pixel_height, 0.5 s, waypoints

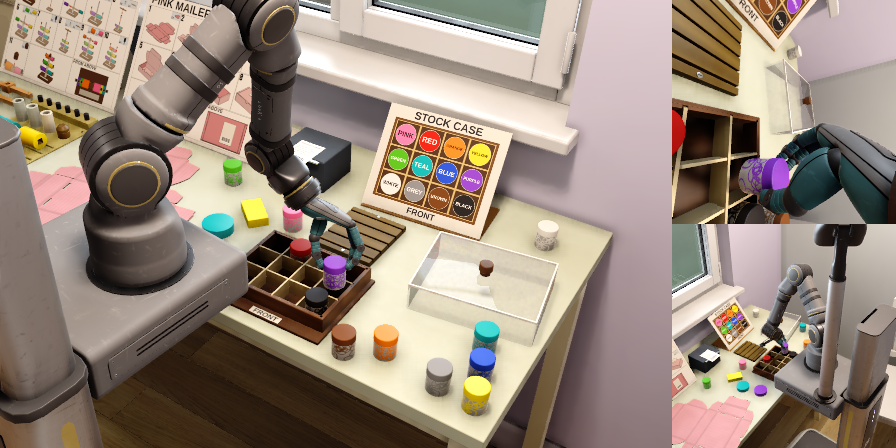R 16 809 1019, 3 89 -45, 100 0 5, 33, tips 13 15 104, 17 61 105, 3 61 105. Base. Camera 894, 1 58 81, 100 -2 0

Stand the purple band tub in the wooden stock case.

R332273059504500501486t502513498i500491498m500495499 B500500500
